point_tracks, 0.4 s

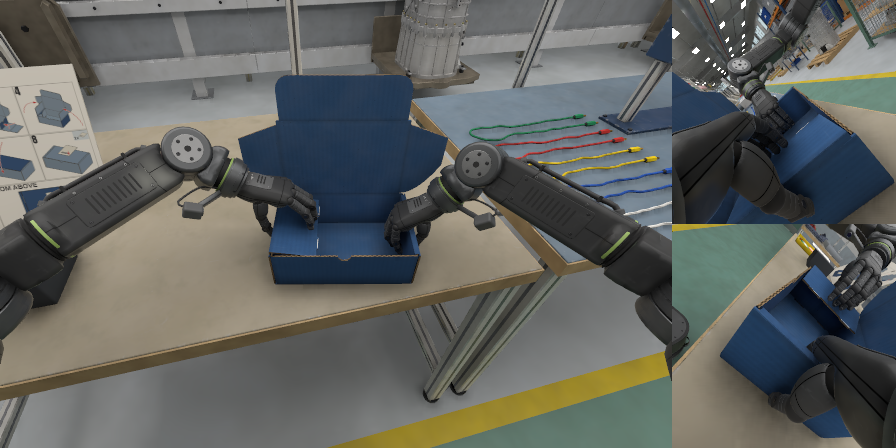R 129 44 602, 0 71 71, -100 1 0, 5, tips 13 30 103, 18 47 105, 4 48 105, -10 49 101, -23 47 92. L -78 5 559, 30 67 67, -95 21 22, 60, tips 13 0 104, 17 -73 105, 3 -73 105, -10 -73 102, -22 -71 93. Base. Head 0 45. Camera 472, 0 -71 -71
0: (414.0, 198.1, 0.517)
1: (409.5, 246.2, 0.602)
2: (396.5, 246.2, 0.602)
3: (0.013, 0.030, 0.103)
4: (0.018, 0.047, 0.105)
5: (0.004, 0.048, 0.105)
6: (-0.010, 0.049, 0.101)
7: (-0.023, 0.047, 0.092)
10: (259.6, 173.0, 0.478)
11: (270.3, 230.6, 0.568)
12: (312.3, 221.2, 0.550)
13: (0.013, 0.000, 0.104)
14: (0.017, -0.073, 0.105)
15: (0.003, -0.073, 0.105)
16: (-0.010, -0.073, 0.102)
17: (-0.022, -0.071, 0.093)
base: (0.000, 0.000, 0.000)
head: (0.002, 0.781)

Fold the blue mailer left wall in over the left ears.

0: (413.5, 198.9, 0.519)
1: (408.0, 246.8, 0.603)
2: (397.5, 246.9, 0.603)
3: (0.015, 0.045, 0.097)
4: (0.017, 0.039, 0.102)
5: (0.004, 0.045, 0.104)
6: (-0.010, 0.048, 0.101)
7: (-0.022, 0.047, 0.091)
10: (266.8, 177.3, 0.485)
11: (269.7, 232.9, 0.573)
12: (307.6, 228.3, 0.564)
13: (0.013, -0.002, 0.104)
14: (0.017, -0.065, 0.105)
15: (0.003, -0.065, 0.105)
16: (-0.010, -0.065, 0.102)
17: (-0.023, -0.067, 0.091)
